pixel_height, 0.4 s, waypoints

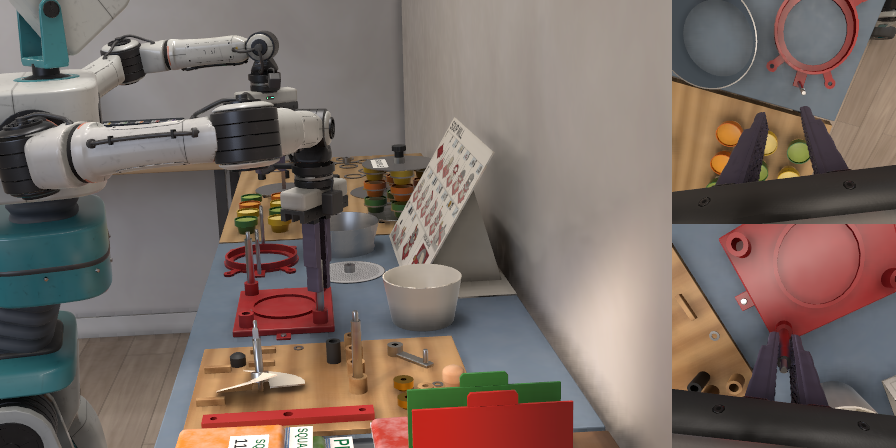R -51 490 1474, 0 100 0, 54 0 84, 13. L -161 393 1993, 0 100 0, -89 0 -45, 40. Base. Camera 571, -1 26 97, 100 4 0

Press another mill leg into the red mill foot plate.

R318285074500500500487 L269166178 B500500500
